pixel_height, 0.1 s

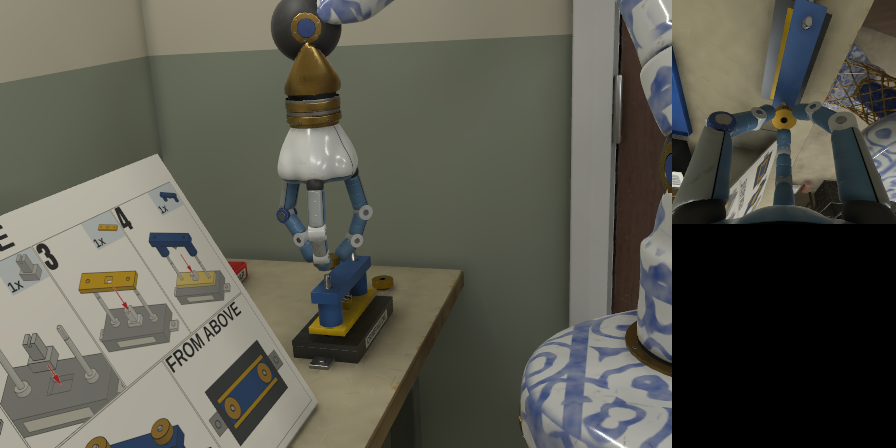R -33 286 846, 0 100 0, 81 -1 -58, 24, tips 0 -20 146, 18 9 146, -17 10 145. Base. Camera 408, -2 29 96, 100 7 0

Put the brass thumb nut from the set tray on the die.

R324258115499499500485t500511495i486492493m512493494 B500500500
